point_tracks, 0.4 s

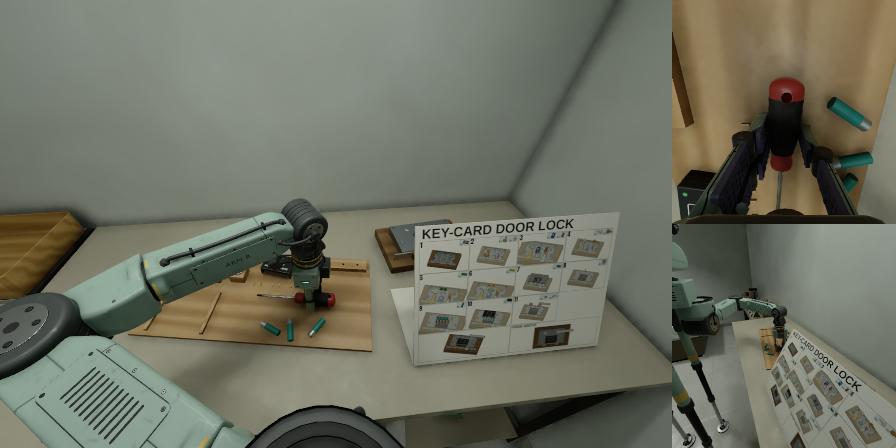R -60 180 642, 0 75 66, -7 66 -75, 31. Base. Camera 1353, 0 -75 -66
0: (307.4, 265.0, 0.562)
1: (312.1, 287.4, 0.661)
2: (309.2, 305.4, 0.623)
base: (0.000, 0.000, 0.000)

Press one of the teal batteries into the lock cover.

0: (307.4, 265.3, 0.563)
1: (312.4, 285.3, 0.667)
2: (308.8, 308.3, 0.619)
